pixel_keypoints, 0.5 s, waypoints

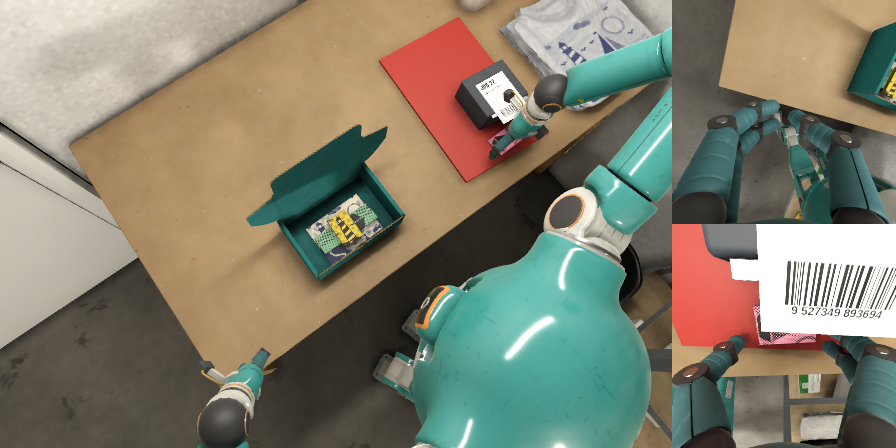R 418 -197 1164, -1 24 97, 80 -58 15, 88, tips 0 -53 146, 12 52 146, -12 52 146. L -159 271 923, 0 -6 100, 60 -80 -4, 10, tips 0 14 145, 12 -13 147, -12 -12 147. Base. Camera 1112, 0 -25 -97

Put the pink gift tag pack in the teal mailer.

R688345513651397511687358512t500500500i500500500m500500500 L404749500421700500410722500t500500500i500500500m500500500 B500500500
